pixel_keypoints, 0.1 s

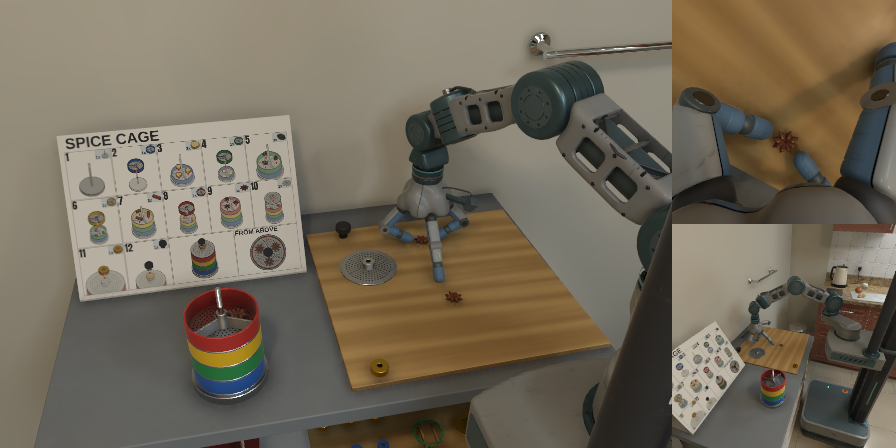R 177 45 1259, 2 84 55, -99 8 -10, 41, tips 0 -30 128, 127 0 135, 0 30 128, -124 0 138. Base. Camera 744, -1 -83 -56

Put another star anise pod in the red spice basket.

R588459500600531502568536501t500500500i495500505m500500500r500500500
